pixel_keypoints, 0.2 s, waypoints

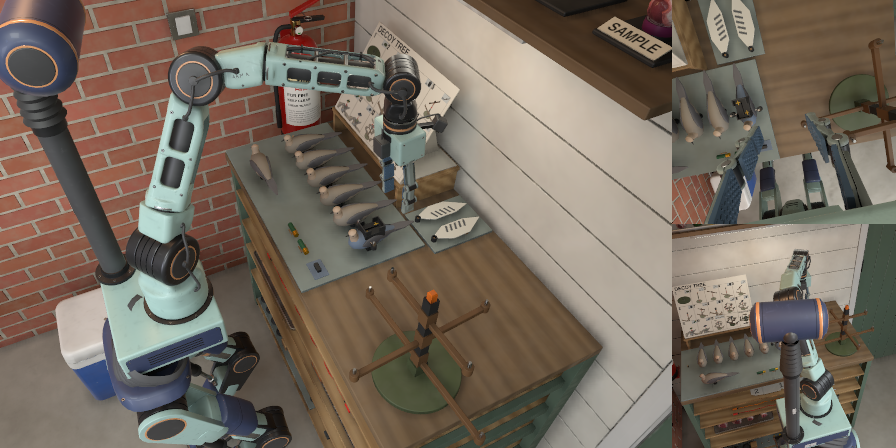R 132 -66 1149, 6 68 74, 48 63 -62, 63. Base. Camera 1092, 0 -70 -72

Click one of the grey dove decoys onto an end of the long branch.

R556370540542419535562451537 B500500500
